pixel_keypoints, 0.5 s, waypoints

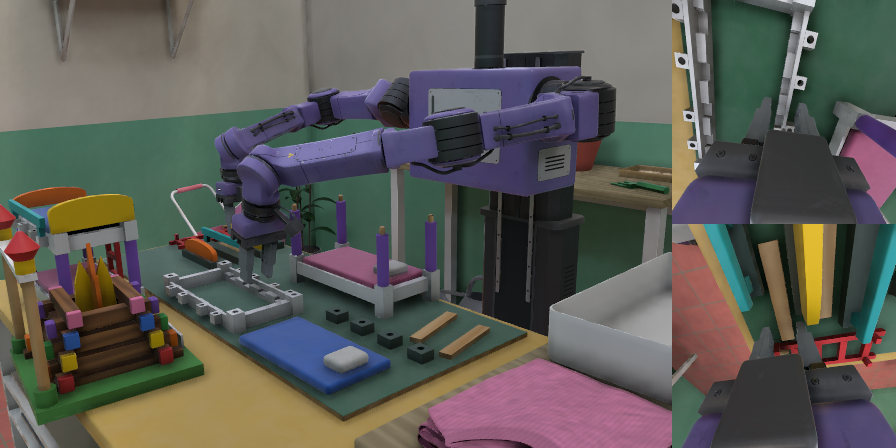R -243 11 1615, 4 97 25, -79 18 -59, 35. L -153 93 1228, -11 90 43, 79 -18 59, 36. Base. Camera 440, -3 -97 -25

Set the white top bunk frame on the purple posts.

R400435500413502500394508499 L425508505425588497417591514 B501500499
